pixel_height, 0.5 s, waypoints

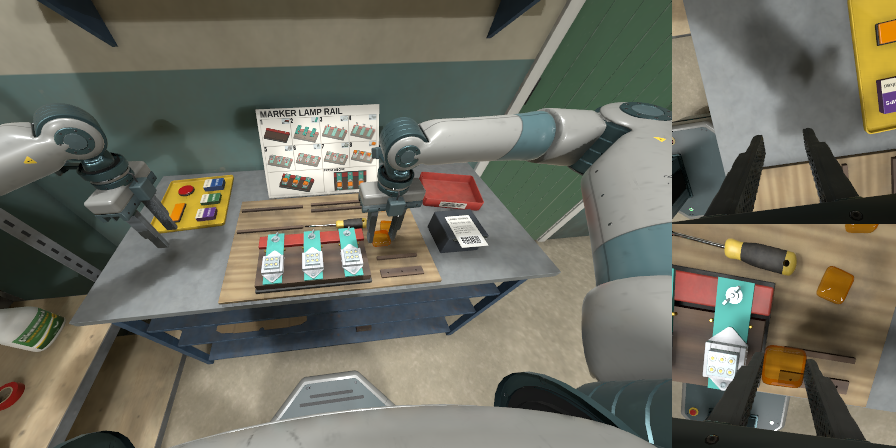R 118 461 360, 1 100 1, 99 -1 13, 47. L -416 431 341, 0 100 0, -11 0 99, 45. Base. Camera 579, 0 76 66, 100 0 0

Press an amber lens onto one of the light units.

R351248099499503501490 L165233148500500500500 B500500500
